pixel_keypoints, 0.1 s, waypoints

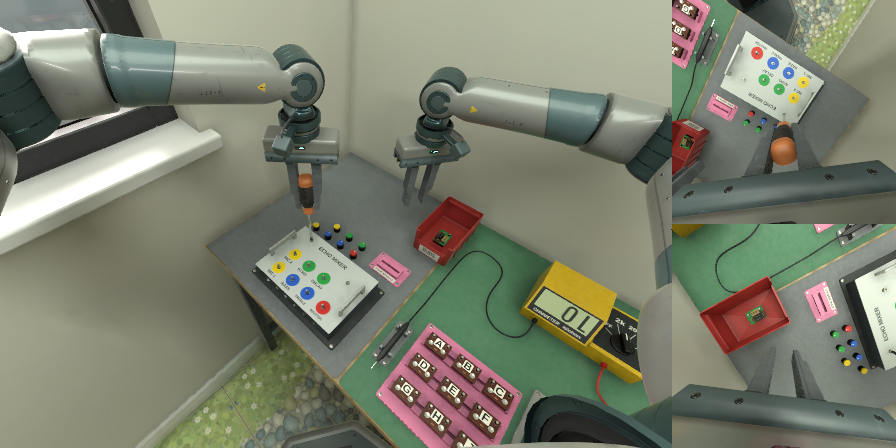R 190 -63 725, 0 65 76, -98 15 -13, 30. L -60 -48 635, 0 66 76, -100 -5 4, 29. Base. Head -12 49. Camera 629, 0 -66 -75

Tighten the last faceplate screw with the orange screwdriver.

R588399502586458501567462502 L467395499467462501475466496 B500500500 E500500
